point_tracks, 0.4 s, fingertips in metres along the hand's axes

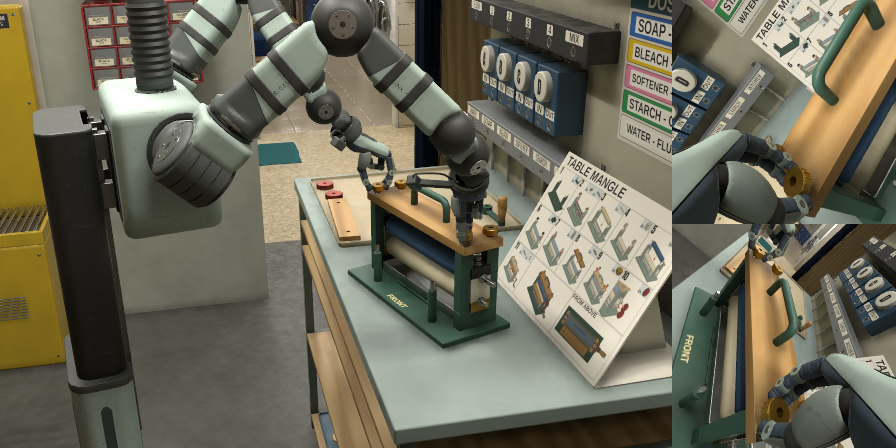R 221 16 1389, 4 92 38, 25 -38 89, 19, tips 11 23 104, 20 52 105, 5 55 105, -8 36 48. L 84 -81 1641, 7 91 40, -96 17 -22, 19, tips 14 -23 104, 20 -56 106, 5 -53 104, -8 -34 51. Base. Camera 1605, -3 -93 -38
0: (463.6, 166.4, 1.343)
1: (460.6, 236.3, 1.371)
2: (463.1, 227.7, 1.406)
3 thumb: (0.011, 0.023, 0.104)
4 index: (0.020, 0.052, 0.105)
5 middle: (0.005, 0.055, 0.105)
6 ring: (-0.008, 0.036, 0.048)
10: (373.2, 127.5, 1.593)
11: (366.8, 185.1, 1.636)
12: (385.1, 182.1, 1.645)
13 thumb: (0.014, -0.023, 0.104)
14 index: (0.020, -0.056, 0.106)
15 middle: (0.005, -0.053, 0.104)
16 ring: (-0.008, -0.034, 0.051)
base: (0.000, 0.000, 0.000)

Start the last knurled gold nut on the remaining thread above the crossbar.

0: (463.4, 166.6, 1.347)
1: (455.9, 233.7, 1.387)
2: (467.5, 230.7, 1.397)
3 thumb: (0.014, 0.025, 0.104)
4 index: (0.019, 0.052, 0.105)
5 middle: (0.005, 0.053, 0.104)
6 ring: (-0.008, 0.035, 0.051)
10: (373.5, 126.6, 1.599)
11: (372.2, 182.5, 1.649)
12: (381.7, 183.6, 1.638)
13 thumb: (0.013, -0.033, 0.102)
14 index: (0.019, -0.047, 0.104)
15 middle: (0.005, -0.049, 0.104)
16 ring: (-0.008, -0.034, 0.049)
